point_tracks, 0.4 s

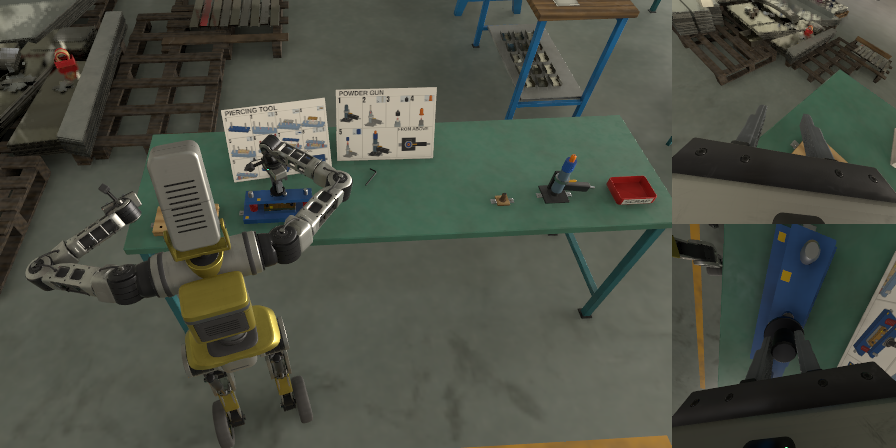R -223 -142 1845, 1 61 79, -54 -66 52, 30. L -755 -77 1678, -54 -19 82, 77 -51 39, 48. Base. Camera 1518, -1 -61 -79
0: (272.4, 162.9, 1.751)
1: (279.2, 189.5, 1.833)
2: (272.9, 181.4, 1.858)
10: (122.0, 206.3, 1.580)
11: (124.9, 195.8, 1.691)
12: (106.3, 205.5, 1.665)
base: (0.000, 0.000, 0.000)

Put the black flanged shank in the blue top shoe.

0: (272.8, 164.5, 1.756)
1: (277.6, 188.5, 1.846)
2: (275.0, 185.1, 1.856)
10: (121.9, 206.3, 1.580)
11: (124.8, 195.9, 1.691)
12: (106.3, 205.6, 1.665)
